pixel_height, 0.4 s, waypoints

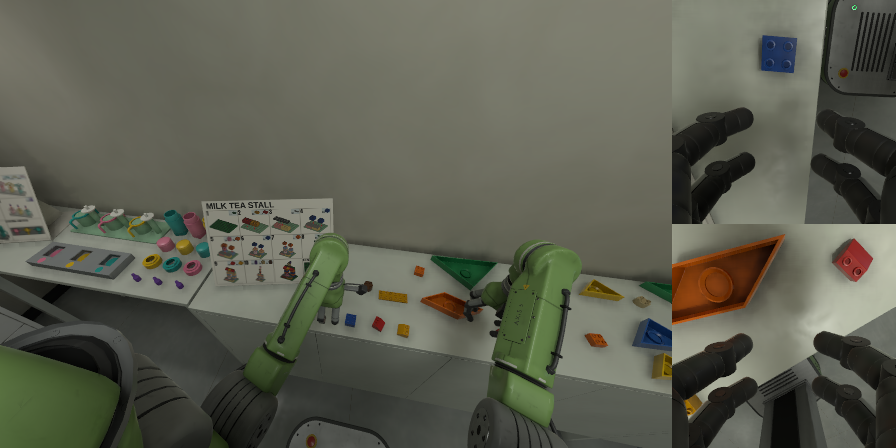R 397 606 257, 0 100 0, 74 0 -67, 42, tips 18 -29 147, 18 29 146, -18 29 147, -18 -29 147. L -12 634 304, 0 100 0, -16 0 -99, 43, tips 19 30 146, 18 -30 146, -18 -29 146, -18 29 146. Base. Camera 720, 0 70 72, 100 0 0

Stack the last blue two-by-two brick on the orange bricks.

R484319114500500500499i500501501m500500500r500500500 L331307086500500500499t500500500i500500500m500500500r500500500 B495586500
